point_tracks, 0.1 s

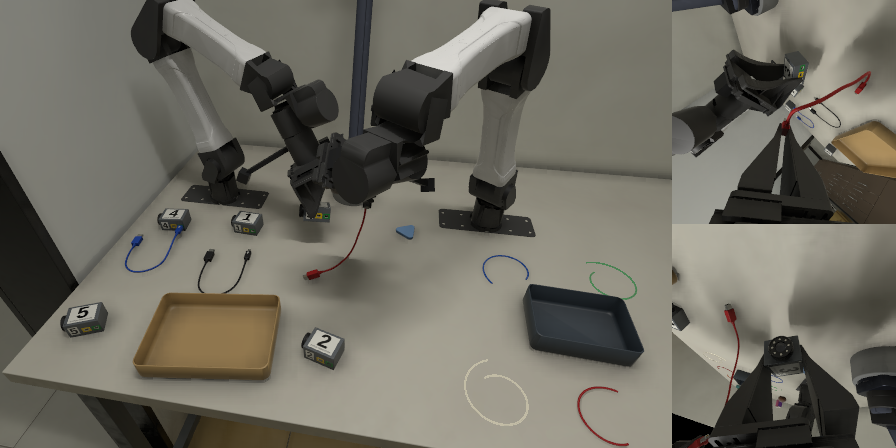R -51 -29 810, 43 84 35, -10 -33 94, 40. L 5 -58 677, -64 7 77, -15 96 -21, 7. Camera 565, 0 -78 -63
0: (280.7, 154.2, 0.769)
1: (309.9, 213.1, 0.782)
2: (308.6, 204.0, 0.838)
10: (392.0, 176.4, 0.585)
11: (336.7, 195.5, 0.674)
12: (339.2, 180.0, 0.680)

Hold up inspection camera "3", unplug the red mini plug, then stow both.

0: (273.8, 160.3, 0.767)
1: (303.9, 217.3, 0.794)
2: (304.9, 206.9, 0.838)
10: (391.3, 159.6, 0.571)
11: (333.8, 184.7, 0.656)
12: (335.7, 173.6, 0.663)
